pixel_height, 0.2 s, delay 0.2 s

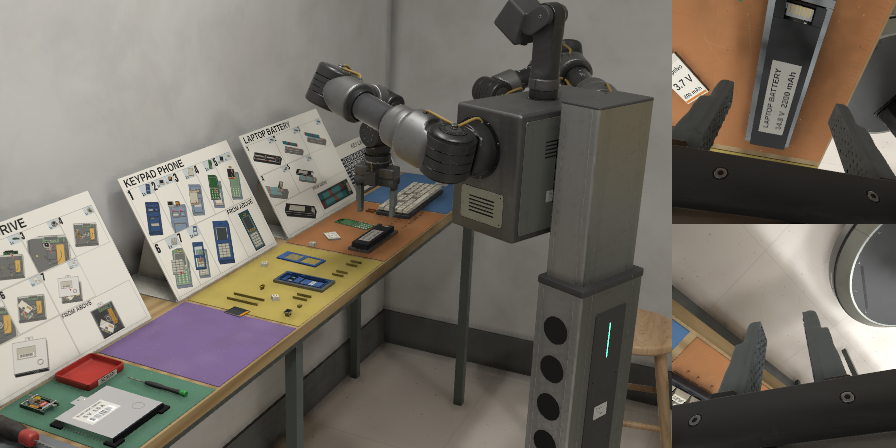R 414 724 2369, 0 100 0, 54 0 -84, 32. L 111 726 2238, 0 100 1, 89 1 -46, 80. Base. Camera 811, 0 32 95, 100 -1 0

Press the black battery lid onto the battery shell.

R483194087 L375195121499500500500 B500500500
